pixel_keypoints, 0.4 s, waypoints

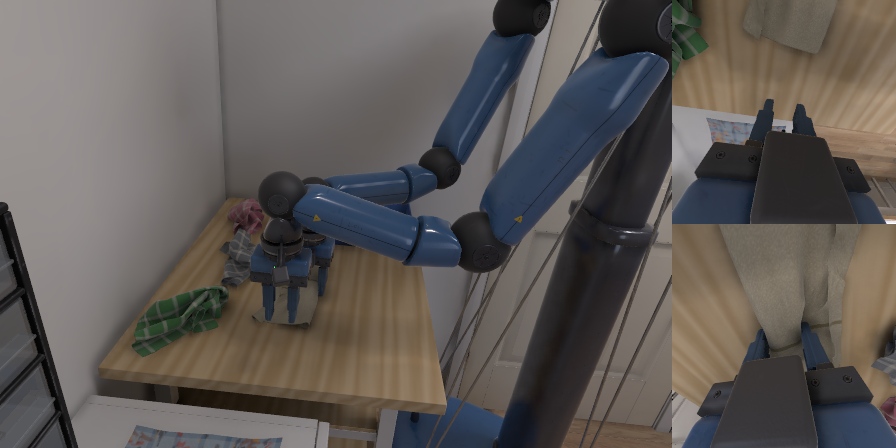R -60 141 997, -6 89 44, -98 -14 14, 46. L -97 155 783, -6 89 44, 99 10 -6, 30. Base. Camera 583, 6 -90 -44

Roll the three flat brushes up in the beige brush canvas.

R475522500485595500459588499 B500500500
